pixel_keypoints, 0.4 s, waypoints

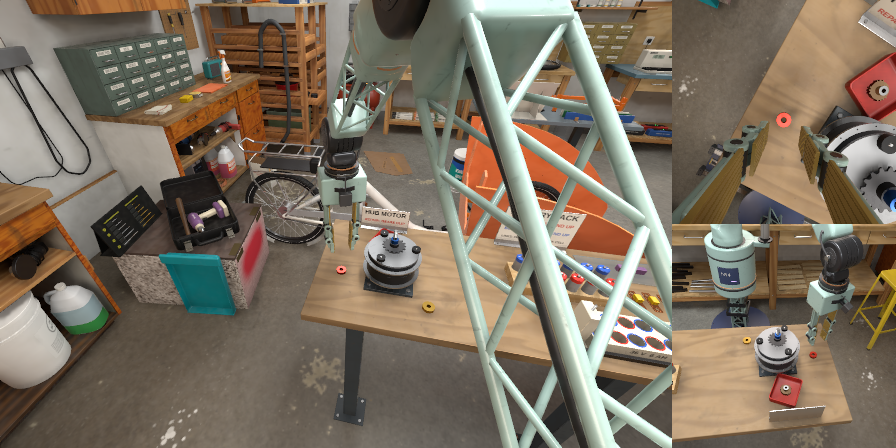R 17 56 929, 1 80 59, 98 -11 14, 47. Base. Camera 732, 0 -80 -60

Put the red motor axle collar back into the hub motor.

R505518566495563563514559562 B500500500
